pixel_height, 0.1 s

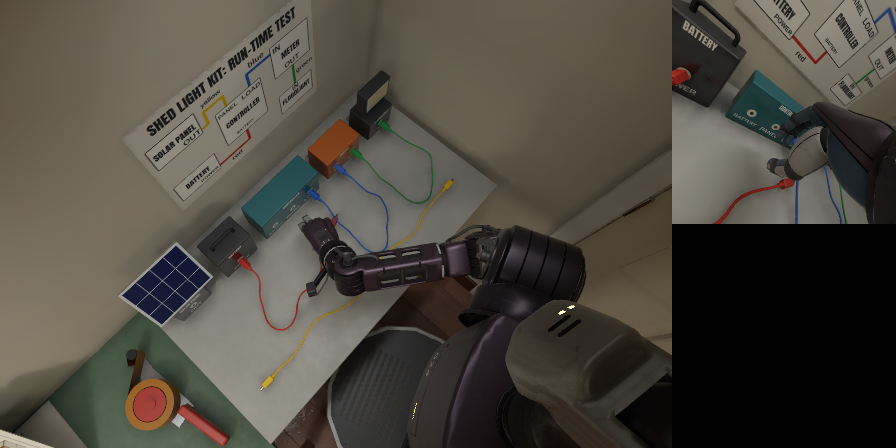R -58 997 324, -17 94 28, -48 -33 82, 26, tips 12 20 104, 19 59 105, 5 58 105, -8 34 55, -18 33 50. Base. Camera 1075, 0 94 33, 100 0 0

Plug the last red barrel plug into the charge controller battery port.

R315232076507488486500t500500500i500500500m500500500r500500500l500500500
